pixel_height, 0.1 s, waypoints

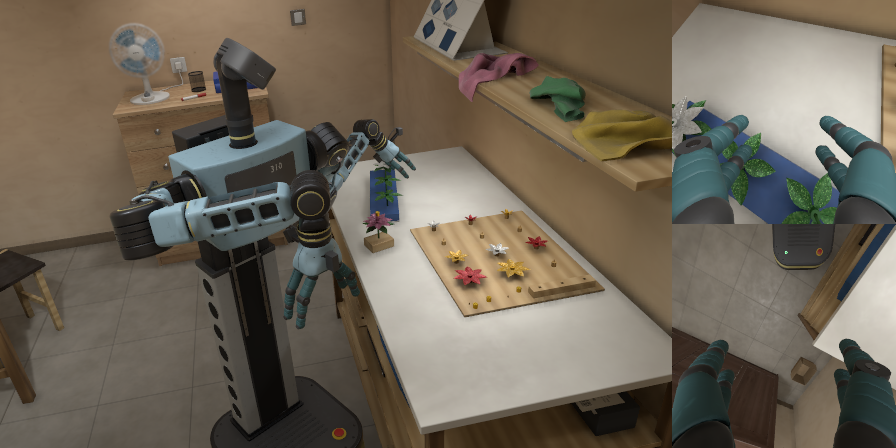R -78 629 845, 0 100 0, 76 0 65, 112, tips 19 -66 131, 19 66 131, -19 66 131, -19 -66 131. L 169 813 1852, 55 78 28, 44 1 -90, 73, tips 19 45 131, 19 -45 131, -19 -45 131, -19 44 131. Base. Camera 956, -4 48 87, 100 8 0

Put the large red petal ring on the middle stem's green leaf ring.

R321300327500500500500 L409177133498519499501t500500500i500499500m500499500r500501500 B500500500
